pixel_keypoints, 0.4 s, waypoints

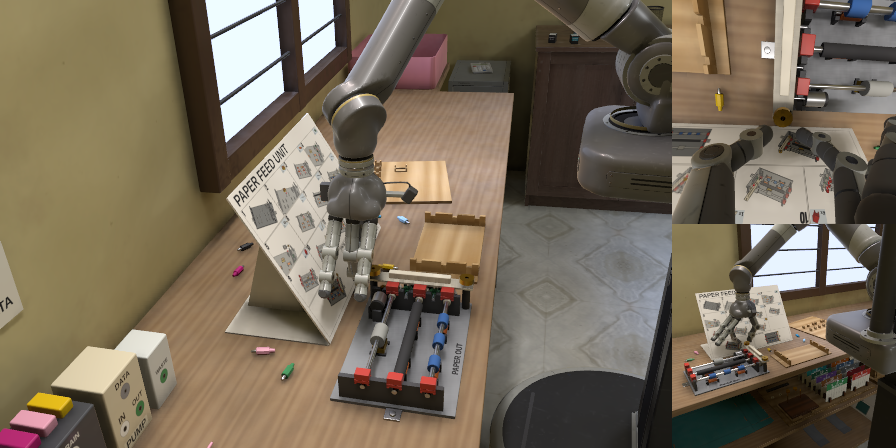R 43 70 1170, 5 90 43, -26 43 -87, 30, tips 0 -27 176, 30 125 157, 0 26 178, -30 124 157. Base. Camera 686, -6 -88 -46

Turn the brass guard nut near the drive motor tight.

R544462496547545495543562498t500500500i500501499m500498500r500500500 B500500499
